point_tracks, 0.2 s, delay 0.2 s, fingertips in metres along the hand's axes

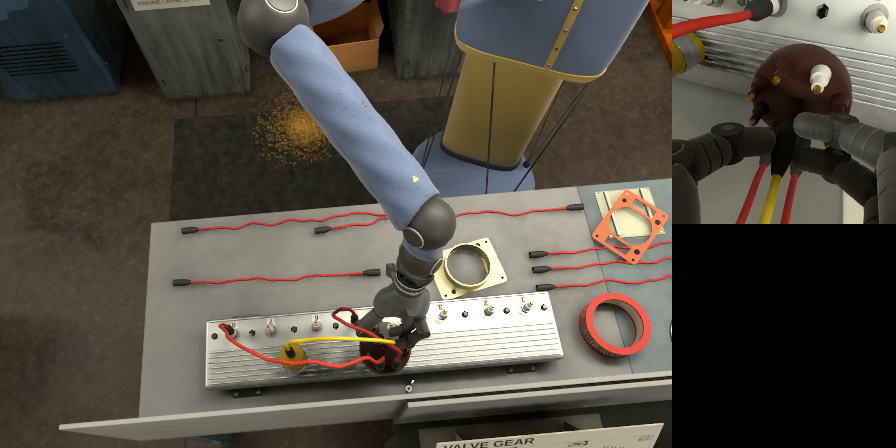R 105 245 1141, -17 72 67, 97 -1 25, 13, tips 0 -19 158, 15 17 160, -15 18 160. Base. Camera 1350, -3 -41 -91
0: (399.5, 304.4, 1.060)
1: (377.8, 340.4, 1.137)
2: (392.8, 339.4, 1.145)
3 thumb: (0.000, -0.019, 0.158)
4 index: (0.015, 0.017, 0.160)
5 middle: (-0.015, 0.018, 0.160)
base: (0.000, 0.000, 0.000)

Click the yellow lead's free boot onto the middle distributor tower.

0: (399.5, 305.1, 1.057)
1: (377.7, 340.3, 1.136)
2: (391.9, 339.2, 1.144)
3 thumb: (0.000, -0.020, 0.159)
4 index: (0.015, 0.009, 0.160)
5 middle: (-0.015, 0.017, 0.160)
